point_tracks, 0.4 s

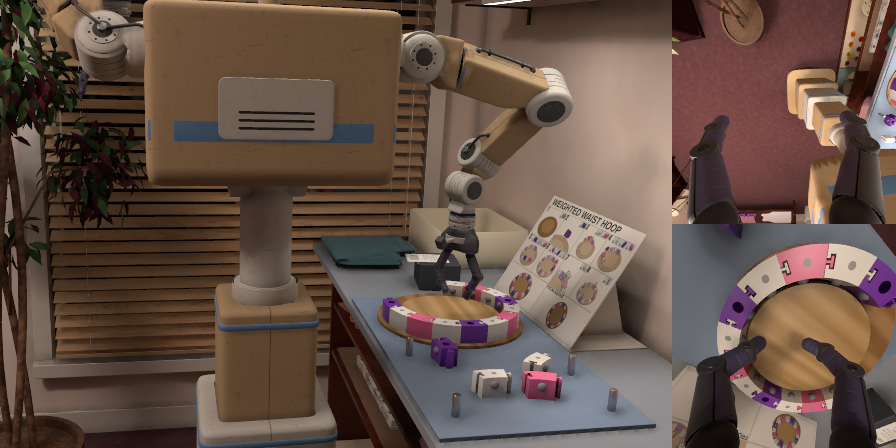R 271 149 1646, -4 97 24, -70 -20 69, 41, tips 0 -29 145, 0 29 146. L -459 -286 1538, -4 97 23, 98 -1 21, 126, tips 0 75 146, 0 -74 147. Base. Camera 1390, 4 -97 -23
0: (459.4, 237.8, 1.617)
1: (466.2, 292.7, 1.625)
2: (444.2, 285.6, 1.667)
3: (0.000, -0.029, 0.145)
4: (0.000, 0.029, 0.146)
10: (115.7, 28.7, 1.511)
11: (153.2, 88.5, 1.554)
12: (81.1, 86.7, 1.523)
13: (0.000, 0.075, 0.146)
14: (0.000, -0.074, 0.147)
base: (0.000, 0.000, 0.000)

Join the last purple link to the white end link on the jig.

0: (456.5, 250.7, 1.513)
1: (466.1, 307.1, 1.535)
2: (436.8, 303.6, 1.547)
4: (0.000, 0.028, 0.146)
10: (115.7, 28.7, 1.510)
11: (153.3, 88.4, 1.554)
12: (81.2, 86.6, 1.523)
